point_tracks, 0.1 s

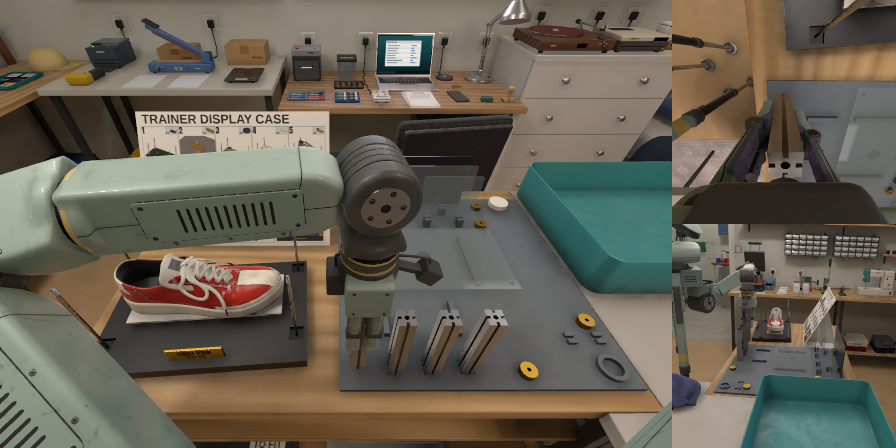R 36 149 449, 0 75 66, 0 -66 75, 24. Base. Head -29 41. Camera 536, 0 -75 -66
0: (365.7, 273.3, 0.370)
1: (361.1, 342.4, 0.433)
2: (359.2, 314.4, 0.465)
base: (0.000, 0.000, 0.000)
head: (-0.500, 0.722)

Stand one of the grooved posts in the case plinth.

0: (363.7, 241.8, 0.339)
1: (358.7, 317.2, 0.406)
2: (357.3, 296.5, 0.430)
